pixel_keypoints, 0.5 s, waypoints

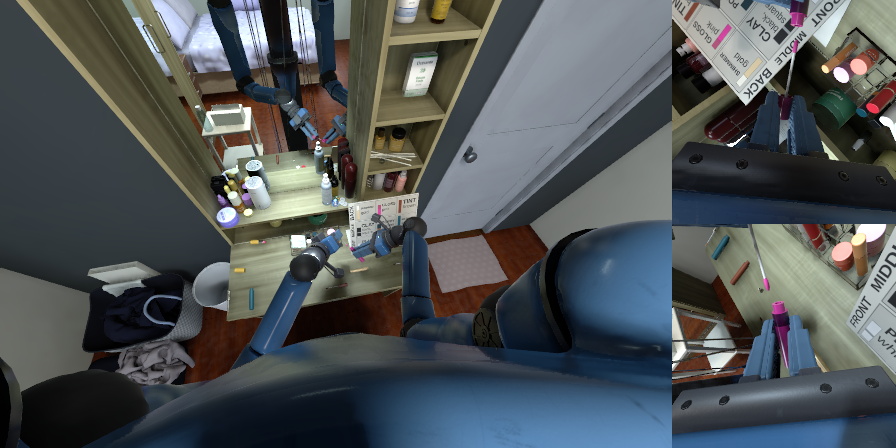R 80 104 831, -76 40 51, 27 -53 81, 15. L 1 40 793, 38 -35 85, -74 43 51, 15. Base. Camera 893, 0 -53 -85

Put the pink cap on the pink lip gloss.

R548523499519543501519537487 L484538499498517495501513504 B500500500
